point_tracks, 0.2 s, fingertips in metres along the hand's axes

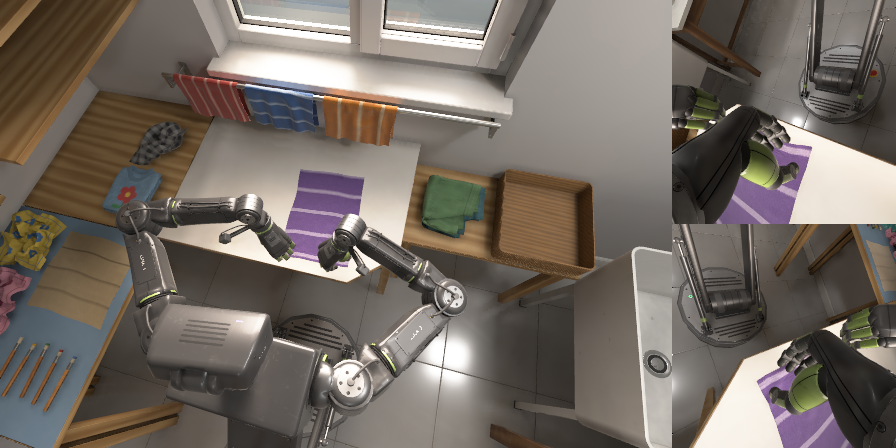R 14 119 1035, 32 22 92, -87 46 19, 31, tips 15 24 124, 21 70 125, 4 70 125, -13 70 122, -28 71 109. L -196 78 1068, -10 13 99, -62 -79 5, 30, tips 15 -25 124, 21 -69 125, 4 -70 126, -12 -70 122, -27 -71 109. Base. Camera 1887, -7 -39 -92
0: (326.3, 256.1, 0.925)
1: (346.7, 257.4, 1.030)
2: (332.5, 264.6, 1.040)
3 thumb: (0.015, 0.024, 0.124)
4 index: (0.021, 0.070, 0.125)
5 middle: (0.004, 0.070, 0.125)
6 ring: (-0.013, 0.070, 0.122)
7 little: (-0.028, 0.071, 0.109)
10: (270.7, 244.7, 0.949)
11: (269.5, 241.1, 1.069)
12: (278.9, 253.4, 1.067)
13 thumb: (0.015, -0.025, 0.124)
14 index: (0.021, -0.069, 0.125)
15 middle: (0.004, -0.070, 0.126)
16 ring: (-0.012, -0.070, 0.122)
17 little: (-0.027, -0.071, 0.109)
base: (0.000, 0.000, 0.000)

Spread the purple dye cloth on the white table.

0: (328.0, 252.8, 0.925)
1: (347.5, 256.9, 1.030)
2: (332.4, 262.1, 1.040)
4 index: (0.021, 0.069, 0.125)
6 ring: (-0.012, 0.069, 0.121)
10: (271.0, 240.9, 0.950)
11: (268.8, 240.5, 1.069)
12: (279.8, 251.2, 1.066)
14 index: (0.021, -0.070, 0.125)
16 ring: (-0.012, -0.069, 0.122)
